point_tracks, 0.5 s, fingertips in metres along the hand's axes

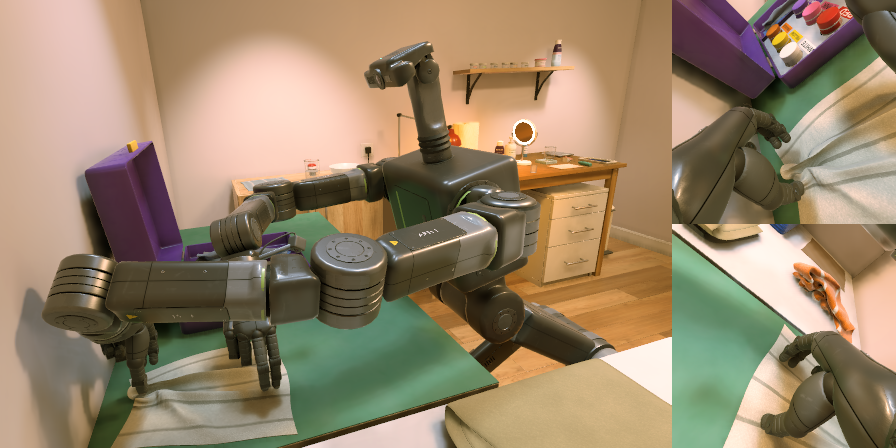R -114 229 647, 6 96 28, 30 25 -92, 70, tips 15 4 124, 24 89 126, 6 89 125, -10 40 66, -21 39 60. L -295 228 616, 3 94 33, 31 31 -90, 51, tips 15 -14 124, 24 -80 125, 6 -80 125, -10 -40 66, -21 -40 59. Base. Camera 440, -4 -95 -31
0: (256.7, 297.2, 0.614)
1: (261.3, 349.4, 0.689)
2: (269.2, 381.2, 0.606)
3 thumb: (0.015, 0.004, 0.124)
4 index: (0.024, 0.089, 0.126)
5 middle: (0.006, 0.089, 0.125)
6 ring: (-0.010, 0.040, 0.066)
7 little: (-0.021, 0.039, 0.060)
10: (127.7, 302.5, 0.576)
11: (140.9, 386.0, 0.584)
12: (146.5, 356.5, 0.648)
13 thumb: (0.015, -0.014, 0.124)
14 index: (0.024, -0.080, 0.125)
15 middle: (0.006, -0.080, 0.125)
16 ring: (-0.010, -0.040, 0.066)
17 little: (-0.021, -0.040, 0.059)
base: (0.000, 0.000, 0.000)

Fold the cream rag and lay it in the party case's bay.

0: (256.8, 297.2, 0.614)
1: (261.3, 349.2, 0.689)
2: (269.3, 381.3, 0.606)
4 index: (0.024, 0.089, 0.125)
6 ring: (-0.010, 0.040, 0.065)
10: (127.3, 303.7, 0.574)
11: (140.5, 387.8, 0.581)
12: (146.3, 357.7, 0.646)
15 middle: (0.006, -0.081, 0.125)
